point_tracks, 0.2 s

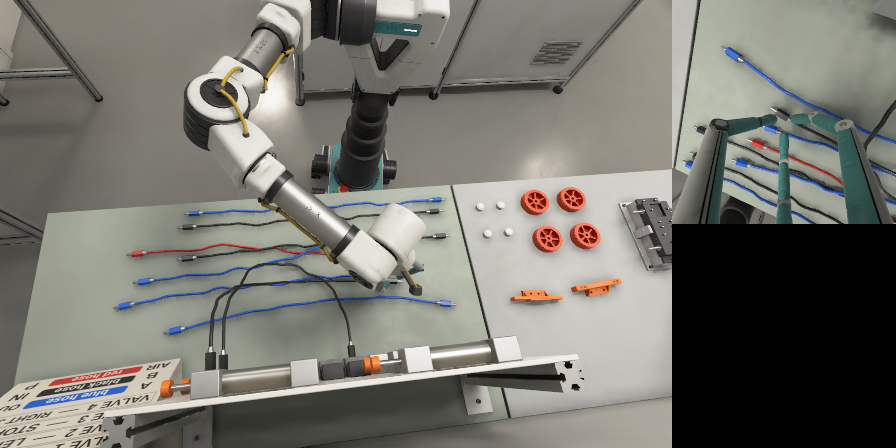R 132 124 875, 11 38 92, -99 0 12, 25, tips 0 -19 200, 16 9 199, -16 9 200. Base. Camera 904, 6 -37 -93
0: (391.8, 260.5, 0.765)
1: (399.6, 274.9, 0.872)
2: (380.7, 274.6, 0.878)
3: (0.000, -0.019, 0.200)
4: (0.016, 0.009, 0.199)
5: (-0.016, 0.009, 0.200)
base: (0.000, 0.000, 0.000)

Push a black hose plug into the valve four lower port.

0: (387.6, 263.3, 0.790)
1: (395.9, 277.1, 0.897)
2: (377.5, 276.6, 0.903)
4: (0.017, 0.010, 0.200)
